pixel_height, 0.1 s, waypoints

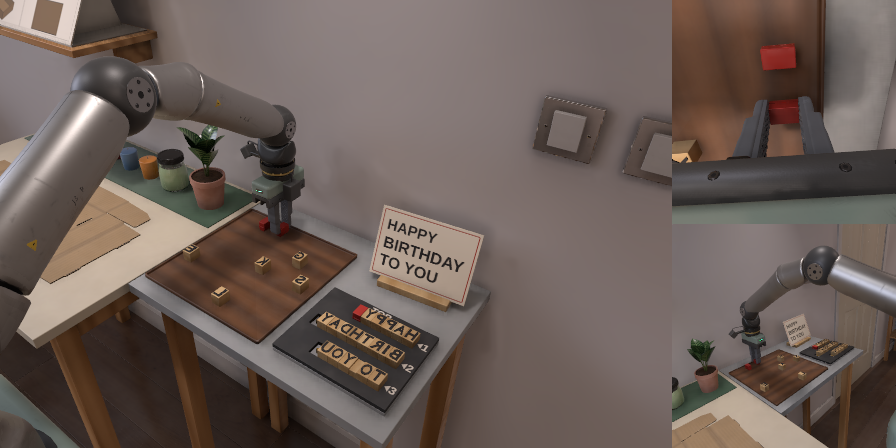R -107 612 912, 0 100 0, 58 0 81, 25. Base. Camera 645, 1 56 83, 100 -2 0

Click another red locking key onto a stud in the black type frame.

R281217065500499500475 B500499500
